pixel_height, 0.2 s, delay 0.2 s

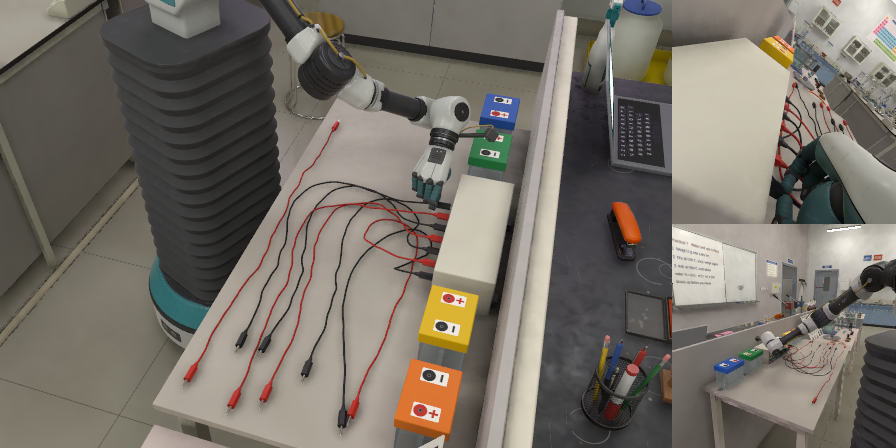R 224 979 1128, -8 96 -25, -37 -26 -89, 0, tips 17 38 105, 19 54 108, 6 45 63, -10 43 57, -22 42 51. Base. Camera 1019, 0 67 74, 100 0 0

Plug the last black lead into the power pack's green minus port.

R439207043500500500500t503511494i503487493m500500499r500500499l501500499 B500500500
